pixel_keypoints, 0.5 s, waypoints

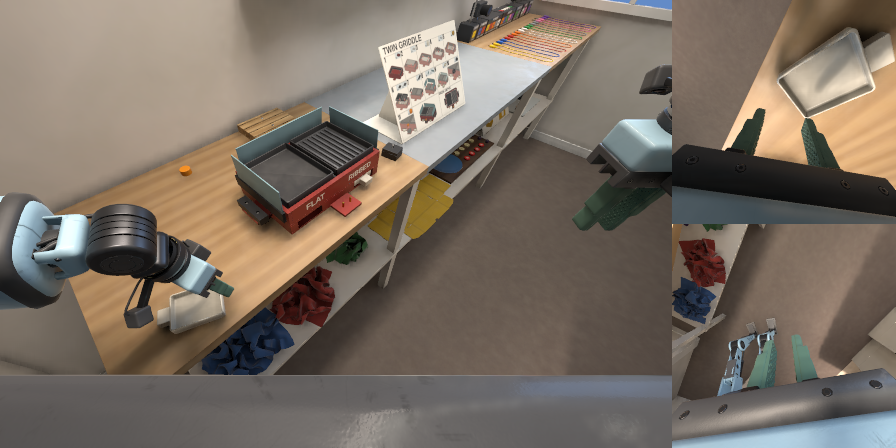R 327 -7 338, 0 63 77, 100 0 0, 21. L -234 118 526, 17 47 87, -89 -30 34, 48. Base. Head 0 50. Camera 548, 0 -64 -77

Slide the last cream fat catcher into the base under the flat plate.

R855362498743491499776491499 L291576481341587490355623468 B500500500 E500500
